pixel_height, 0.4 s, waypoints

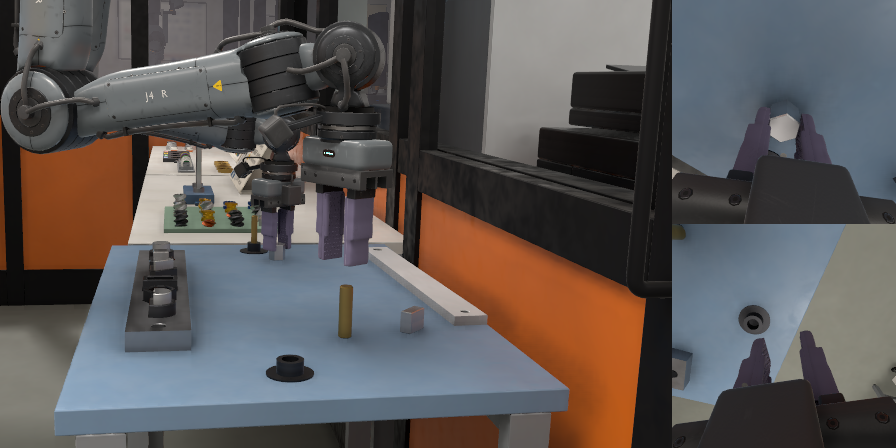R 14 181 883, 0 100 0, 67 0 -74, 31. L -101 302 1528, 0 100 0, -69 0 -72, 27. Base. Camera 333, 1 17 99, 100 -3 0

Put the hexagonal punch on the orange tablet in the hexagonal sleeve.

L272228062500500500490 B500500500
